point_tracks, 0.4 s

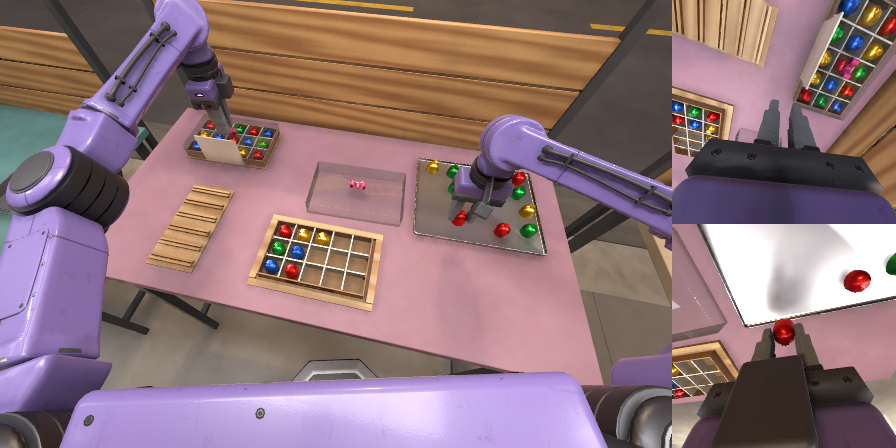R 283 -21 622, 1 53 85, 98 18 -12, 31. L -264 -234 652, 0 53 85, 4 -85 53, 17. Base. Head -2 58. Camera 1461, 0 -53 -85
0: (484.8, 178.0, 0.520)
1: (449.1, 211.7, 0.625)
2: (472.4, 215.7, 0.619)
10: (202.8, 73.7, 0.551)
11: (225.2, 118.9, 0.662)
12: (221.2, 129.2, 0.643)
base: (0.000, 0.000, 0.000)
head: (-0.035, 1.011)

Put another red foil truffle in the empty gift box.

0: (428.8, 187.0, 0.507)
1: (402.8, 220.2, 0.611)
2: (423.8, 224.0, 0.606)
10: (202.8, 73.7, 0.551)
11: (225.3, 118.9, 0.662)
12: (221.3, 129.2, 0.643)
